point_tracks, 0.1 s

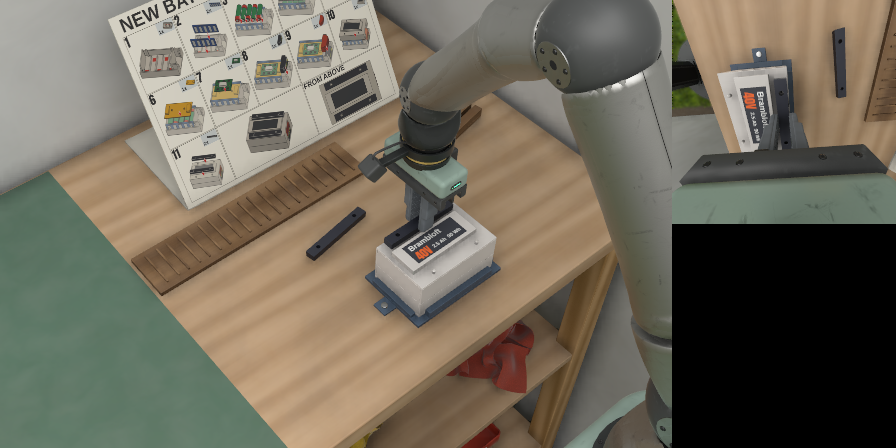R 115 -10 1301, 0 66 75, -64 -58 51, 15. Base. Camera 1065, 0 -66 -75
0: (424.9, 153.0, 1.211)
1: (427.4, 222.9, 1.293)
2: (410.1, 208.4, 1.310)
base: (0.000, 0.000, 0.000)

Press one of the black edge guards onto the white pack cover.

0: (425.0, 153.1, 1.211)
1: (423.8, 220.0, 1.296)
2: (413.8, 211.6, 1.307)
